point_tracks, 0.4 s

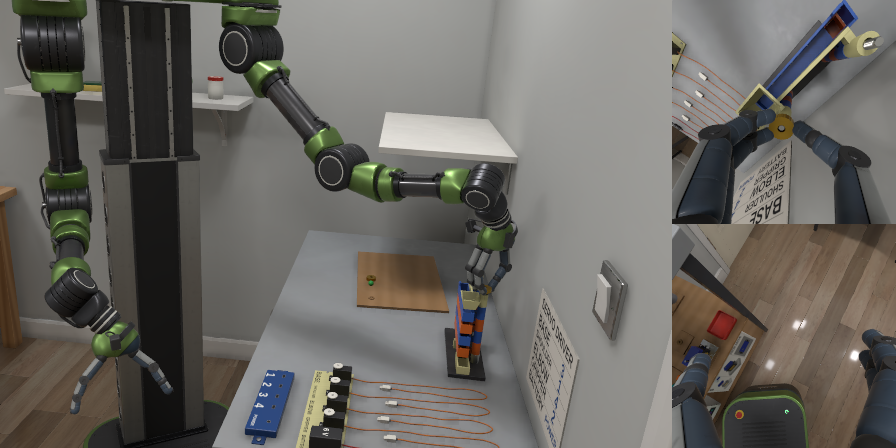R -420 346 1206, 16 98 -14, -90 9 -42, 126, tips 0 -88 137, 12 87 139, -12 87 139. L 330 135 1347, -13 95 28, 85 -4 52, 18, tips 0 18 144, 12 -17 146, -12 -18 146. Base. Camera 1556, 5 -94 -33
0: (114.5, 338.0, 1.223)
1: (159.5, 391.4, 1.237)
2: (81.6, 407.3, 1.175)
3: (0.000, -0.088, 0.137)
4: (0.012, 0.087, 0.139)
5: (-0.012, 0.087, 0.139)
10: (496.4, 232.7, 1.313)
11: (491.4, 283.5, 1.357)
12: (478.9, 285.1, 1.337)
13: (0.000, 0.018, 0.144)
14: (0.012, -0.017, 0.146)
15: (-0.012, -0.018, 0.146)
base: (0.000, 0.000, 0.000)

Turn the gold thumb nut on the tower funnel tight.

0: (114.4, 338.1, 1.222)
1: (159.5, 391.5, 1.237)
2: (81.5, 407.4, 1.175)
5: (-0.012, 0.088, 0.138)
10: (498.2, 234.0, 1.303)
11: (491.0, 285.8, 1.342)
12: (480.5, 283.1, 1.348)
13: (0.000, 0.001, 0.138)
14: (0.012, -0.003, 0.141)
15: (-0.012, -0.003, 0.141)
